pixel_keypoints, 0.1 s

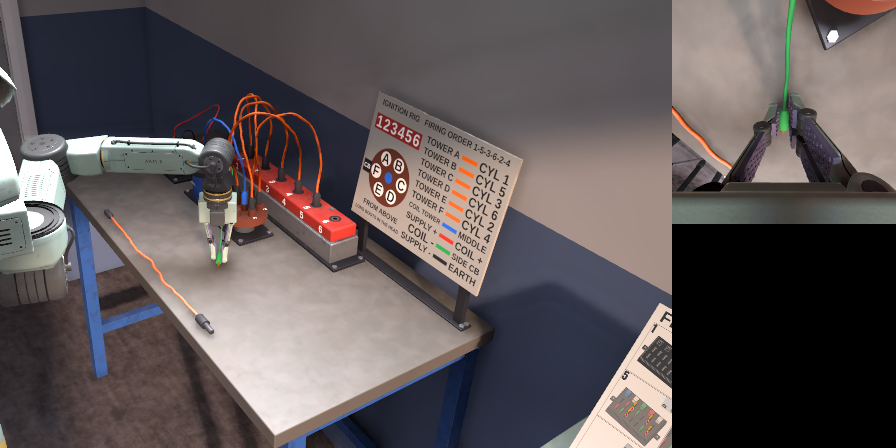R -274 64 1623, -7 84 53, 99 0 12, 11. Base. Camera 909, 7 -87 -50

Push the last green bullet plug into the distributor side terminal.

R379459491377522497386522495 B500500500
